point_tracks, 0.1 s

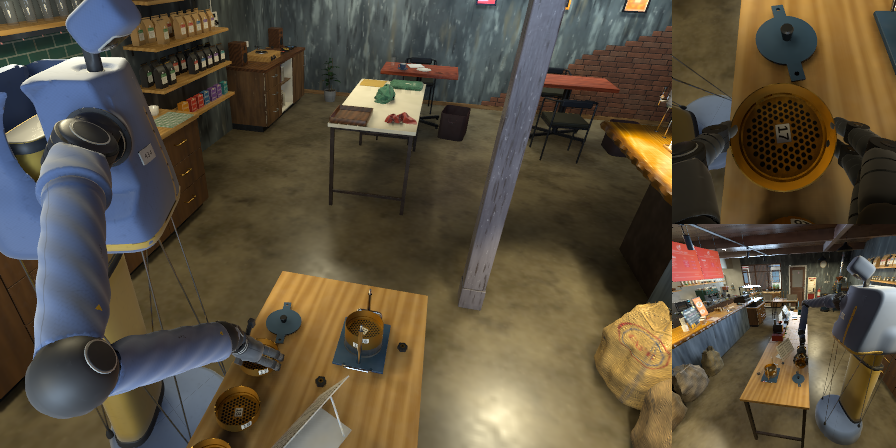R -252 426 1364, 14 46 88, 95 20 -25, 122, tips 0 -74 178, 15 71 179, -15 70 179. Base. Camera 1146, 3 -85 -53
0: (245.0, 347.6, 1.258)
1: (237.5, 349.1, 1.382)
2: (277.2, 361.3, 1.346)
3: (0.000, -0.074, 0.178)
4: (0.015, 0.071, 0.179)
5: (-0.015, 0.070, 0.179)
base: (0.000, 0.000, 0.000)

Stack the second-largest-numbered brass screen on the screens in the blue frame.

0: (253.0, 335.3, 1.255)
1: (246.5, 338.8, 1.376)
2: (282.5, 349.4, 1.344)
3: (0.000, -0.050, 0.179)
4: (0.015, 0.052, 0.180)
5: (-0.015, 0.052, 0.180)
